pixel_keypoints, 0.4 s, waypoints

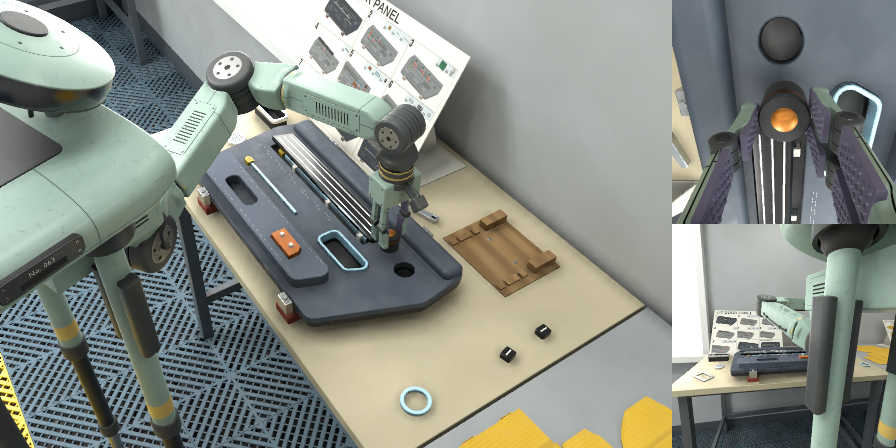R 108 13 1378, -1 72 69, -84 37 -40, 38. Base. Camera 1903, 0 -72 -69

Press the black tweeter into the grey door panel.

R574468484579529483559543486 B500500500
